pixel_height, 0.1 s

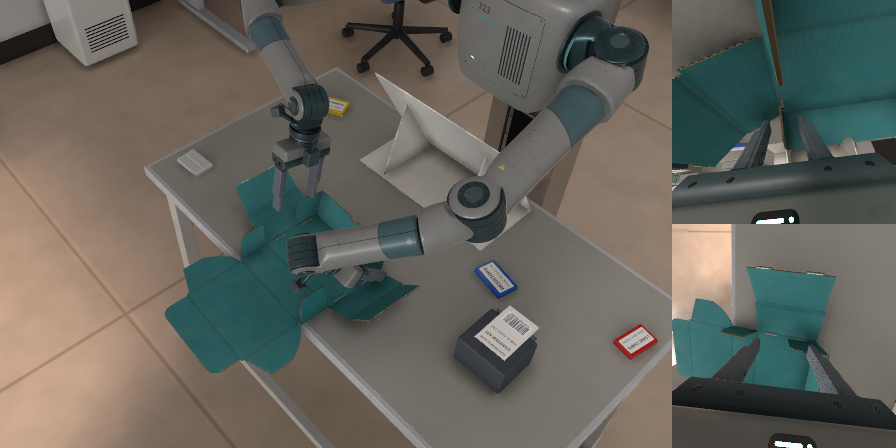R -90 1186 1142, -15 98 -13, 76 20 62, 87. L 87 1244 982, 54 71 44, -63 0 77, 50. Base. Camera 1285, 0 75 67, 100 -1 0

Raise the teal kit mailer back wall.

R293199092499500501501 L370266042500500500500 B500500500
